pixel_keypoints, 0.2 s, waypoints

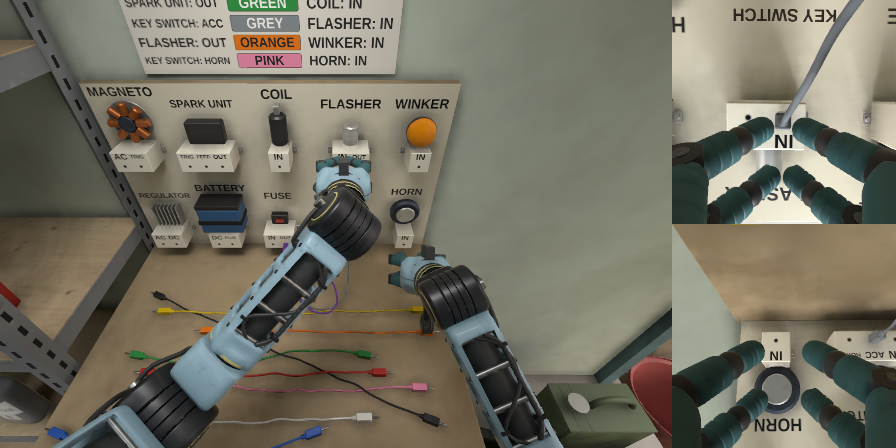R 152 83 639, 0 -6 100, -100 0 0, 23, tips 19 -20 131, 19 20 131, -19 20 131, -19 -19 131. L 12 -96 584, 1 -44 90, -100 0 1, 11, tips 19 13 129, 19 -14 130, -19 -10 130, -19 7 130. Base. Head 0 41. Camera 1420, 0 -75 -66

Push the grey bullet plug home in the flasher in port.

R592581501586560501562560501t500500500i500500500m500500500r500500500 L506455501495420501515420501t500502502i500498501m500494501r500509501 B500500500 E500500
